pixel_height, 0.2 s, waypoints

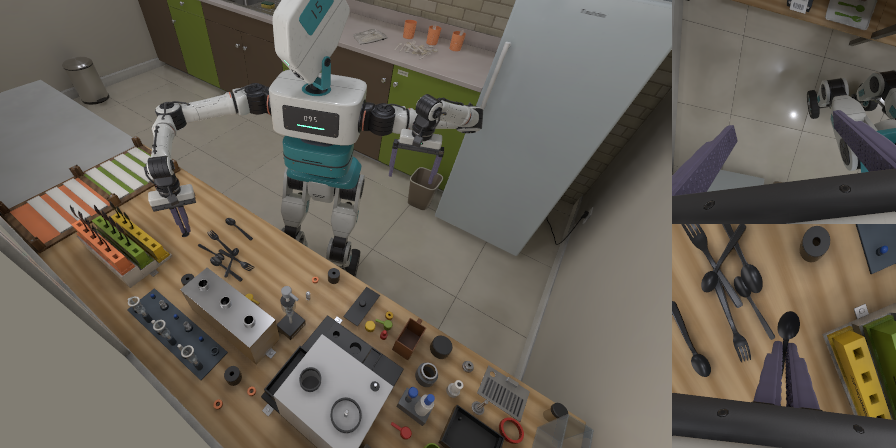R -492 901 764, 0 100 -6, -93 -2 -37, 6. L 291 752 905, 0 100 0, -97 0 24, 128. Base. Camera 1016, 3 75 66, 100 -4 0

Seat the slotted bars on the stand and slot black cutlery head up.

R177219137475524492494 L410175264500500500500 B500500500
